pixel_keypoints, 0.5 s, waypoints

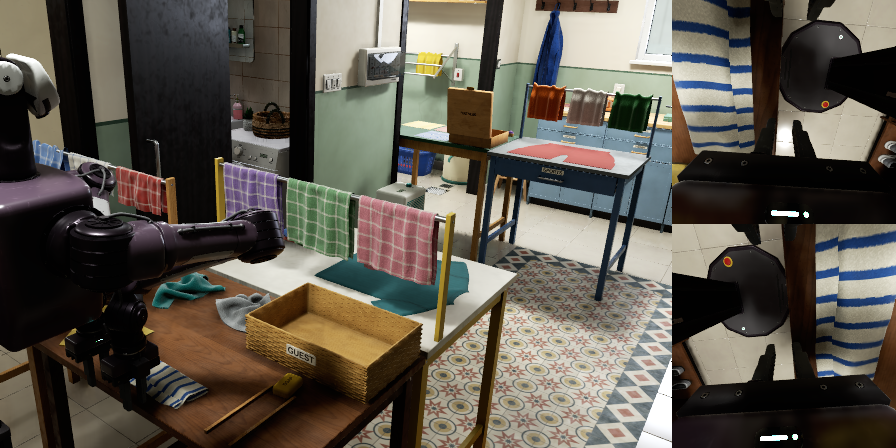R -434 381 1292, -3 94 34, 61 -25 75, 24. L -542 350 1368, -3 94 34, -61 26 -75, 24. Base. Camera 839, 3 -94 -34

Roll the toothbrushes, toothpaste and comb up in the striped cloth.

R297673500289755496313736505 L255637507251712505271698508 B500500500
